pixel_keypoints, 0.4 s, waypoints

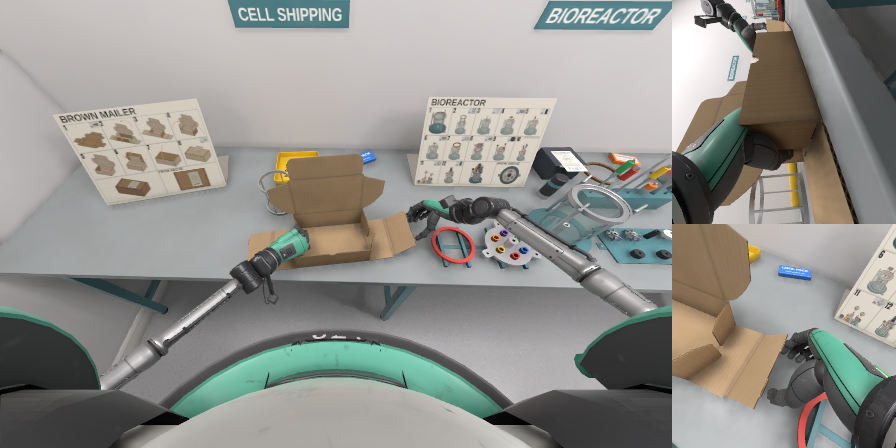R 244 10 699, -41 65 64, -17 -74 65, 60, tips 15 9 124, 22 84 125, 4 84 125, -13 85 121, -27 87 109. L -113 34 710, -2 -40 92, -96 27 10, 0, tips 14 -37 125, 17 -50 125, 6 -45 63, -10 -43 56, -22 -42 51. Base. Head 0 54. Camera 639, 0 -57 -82

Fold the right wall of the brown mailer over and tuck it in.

R585476504568528523560502509t500500500i504498500m500500500r500500500l500500500 L457551531459520522466516520t502484495i502514494m500500500r500501500l500500500 B500500500
